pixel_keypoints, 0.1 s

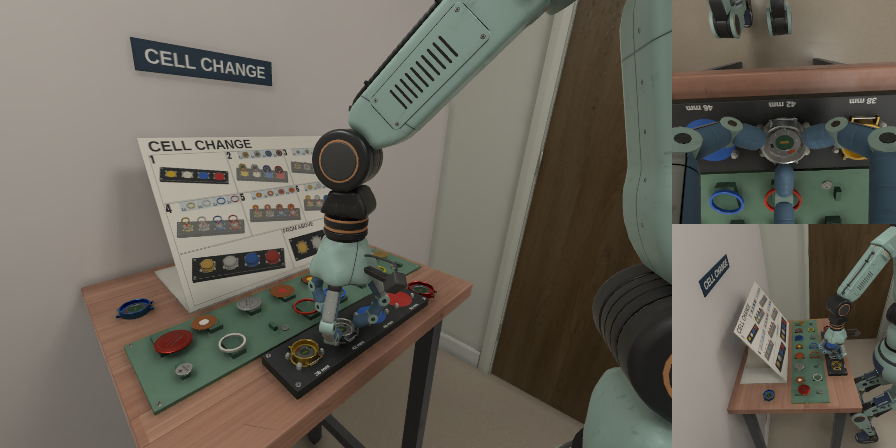R 7 156 465, -4 95 31, -98 3 -21, 36, tips 0 -26 132, 23 13 133, -22 13 133. Base. Camera 1179, 3 -95 -31

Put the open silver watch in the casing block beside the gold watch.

R507544500520650499487655501t500500501i499500500m500500499 B500500500
